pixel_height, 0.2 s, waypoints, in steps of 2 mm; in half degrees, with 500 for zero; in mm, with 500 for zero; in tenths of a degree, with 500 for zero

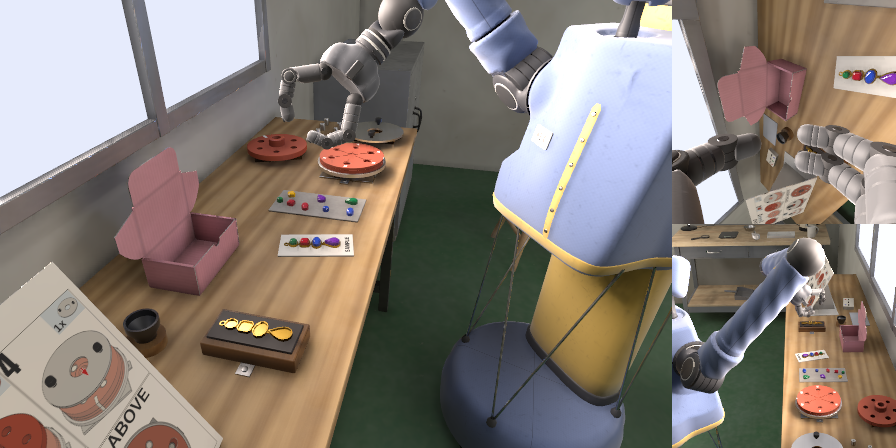R -64 281 778, -67 70 -26, 74 66 -14, 35, tips 0 -35 161, 15 23 160, -15 23 160. Base. Camera 1361, 0 52 85, 100 0 0

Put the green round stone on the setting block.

R296138528485524481490t500507498i500497500m500497500 B500500500
